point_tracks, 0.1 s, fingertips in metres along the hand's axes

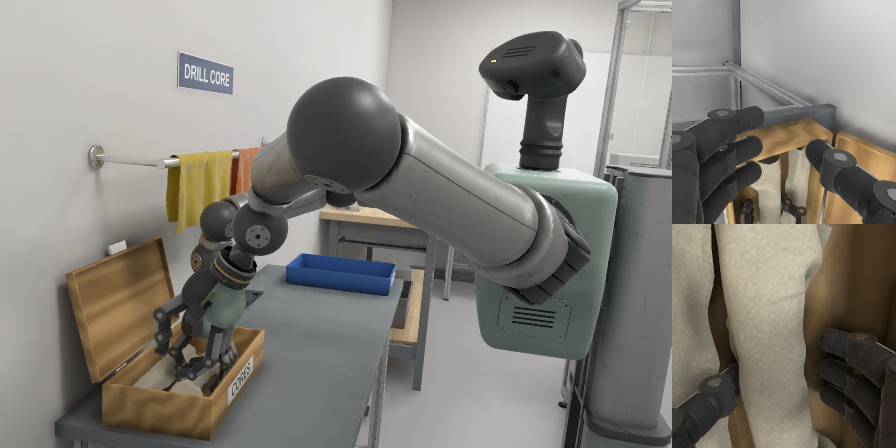R -262 295 1143, -13 98 18, 98 15 -11, 51, tips 0 -35 145, 23 33 147, 0 33 147, -23 34 147. L -232 192 862, -55 80 24, -81 -58 7, 31, tips 0 25 145, 23 -23 147, 0 -23 146, -23 -23 146. Base. Camera 534, 7 -98 -17
0: (205.5, 316.4, 1.122)
1: (182.8, 371.8, 1.147)
2: (217.7, 378.1, 1.139)
3 thumb: (0.000, -0.035, 0.145)
4 index: (0.023, 0.033, 0.147)
5 middle: (0.000, 0.033, 0.147)
6 ring: (-0.023, 0.034, 0.147)
10: (217.7, 290.7, 0.833)
11: (163.0, 343.8, 0.864)
12: (190.4, 364.3, 0.861)
13 thumb: (0.000, 0.025, 0.145)
14 index: (0.023, -0.023, 0.147)
15 middle: (0.000, -0.023, 0.146)
16 ring: (-0.023, -0.023, 0.146)
base: (0.000, 0.000, 0.000)

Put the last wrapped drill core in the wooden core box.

0: (206.2, 310.9, 1.119)
1: (183.3, 366.2, 1.145)
2: (217.8, 372.8, 1.137)
3 thumb: (0.000, -0.035, 0.144)
5 middle: (0.000, 0.034, 0.147)
6 ring: (-0.023, 0.033, 0.147)
10: (217.6, 290.7, 0.833)
11: (162.9, 343.8, 0.864)
12: (190.4, 364.4, 0.861)
15 middle: (0.000, -0.024, 0.146)
16 ring: (-0.023, -0.024, 0.147)
